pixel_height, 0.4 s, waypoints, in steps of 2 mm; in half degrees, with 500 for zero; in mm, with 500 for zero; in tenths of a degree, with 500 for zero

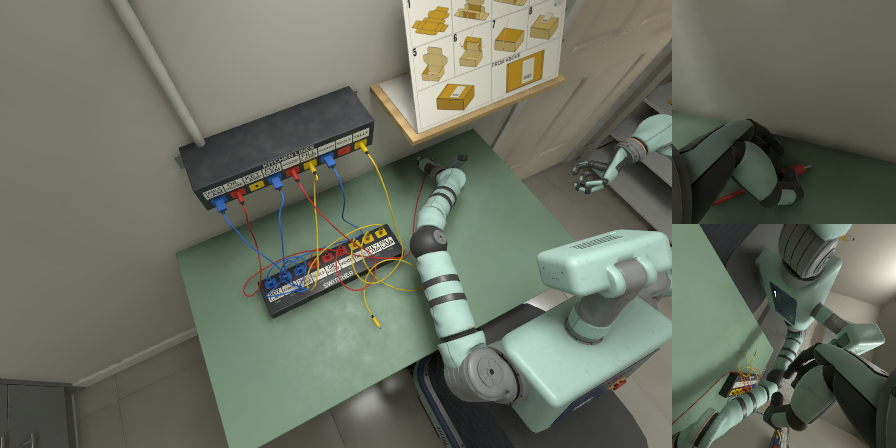R 582 733 509, -84 50 22, -25 0 -97, 13, tips 15 22 90, 14 58 91, 5 37 63. L 305 977 760, 34 67 66, 89 0 -46, 13, tips 14 -21 90, 14 -57 92, 6 -36 62. Base. Camera 1806, -3 88 47, 100 3 0

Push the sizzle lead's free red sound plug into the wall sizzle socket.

R570177537501499500501t500499500i500500500m500500500 L429162404501499500501t500500500i500500500m500500499 B500499500
